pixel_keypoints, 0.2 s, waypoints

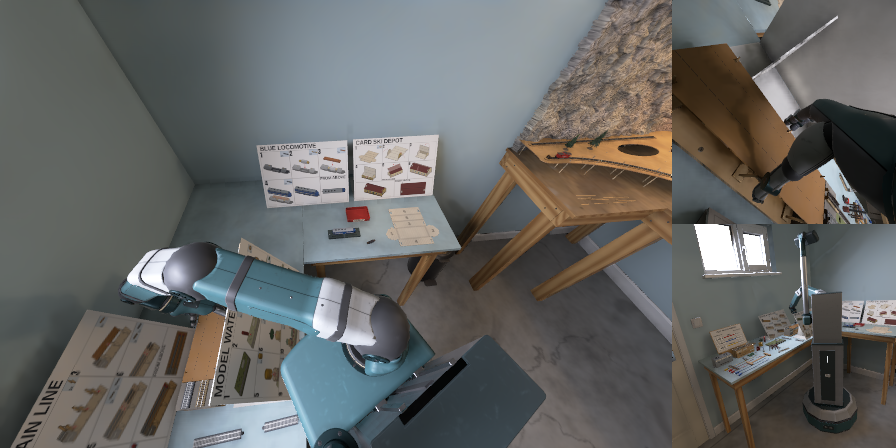R -401 315 741, 3 80 60, 99 -9 8, 96, tips 15 -12 123, 21 106 124, 4 107 125. Base. Camera 858, 0 -62 -78

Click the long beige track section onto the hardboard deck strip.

R361608491t500499500i500501500m500500500 B500500500
